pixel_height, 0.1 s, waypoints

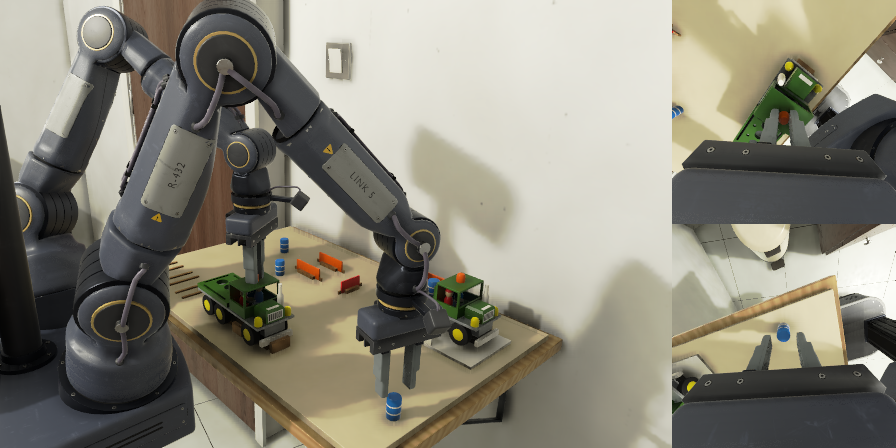R 96 459 646, 0 100 1, -89 0 -46, 36. L -136 399 877, 1 100 0, -30 0 -95, 15. Base. Camera 531, 1 33 95, 100 -2 0

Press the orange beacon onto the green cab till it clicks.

R395382072500502500500 L253276126500501501485 B500500500
